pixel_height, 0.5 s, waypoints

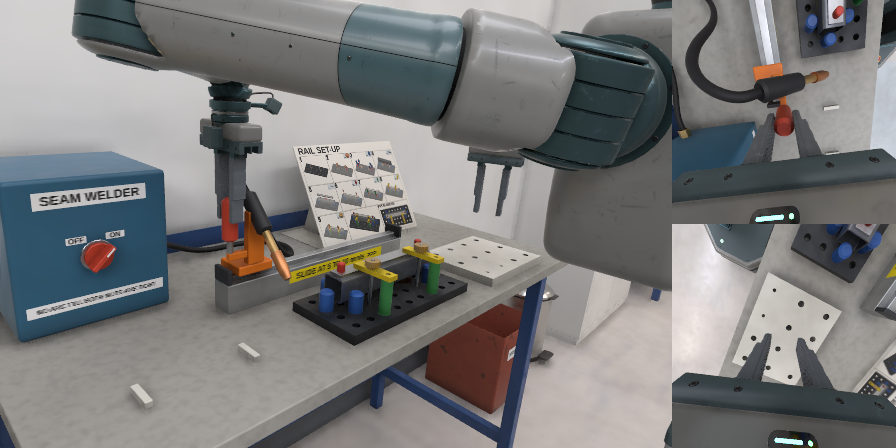R 405 286 1181, 0 100 0, -89 0 47, 44. L -179 243 845, 0 100 0, 70 0 -71, 30. Base. Camera 444, 2 28 96, 100 -6 0

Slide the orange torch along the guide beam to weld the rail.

R487208158 L244210201500500500471 B500500500
